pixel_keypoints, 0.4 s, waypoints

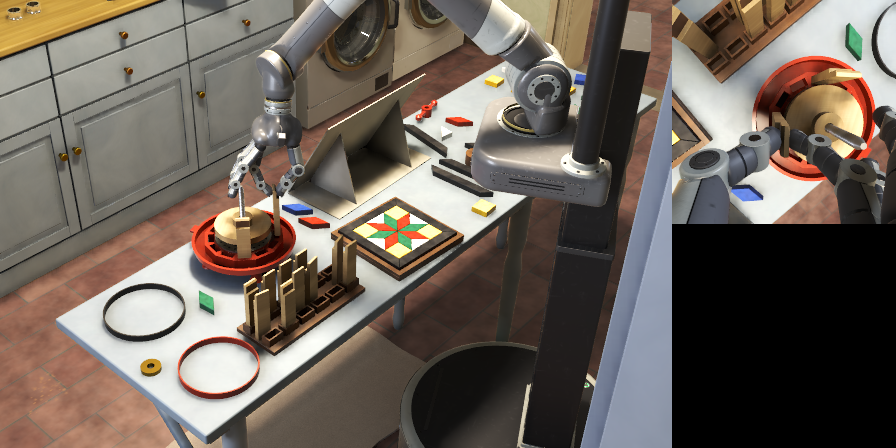R -140 -84 2129, -6 94 34, -99 -2 -13, 2, tips 0 -13 175, 30 95 176, 0 12 178, -30 95 176. Base. Camera 2147, 1 -81 -58

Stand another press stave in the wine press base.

R439381507441457507434456507t500514494m500478490r500500500 B500500500
